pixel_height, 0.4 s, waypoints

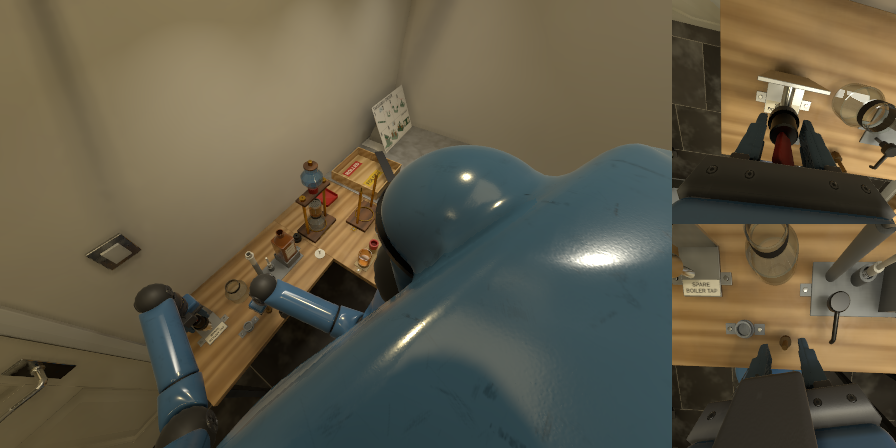R -262 818 267, -27 96 12, 41 0 91, 40. L -462 790 197, 0 100 1, 56 0 83, 46. Base. Camera 914, 0 79 61, 100 0 0

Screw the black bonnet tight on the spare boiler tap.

R263302096 L197321123500400499500 B500500500
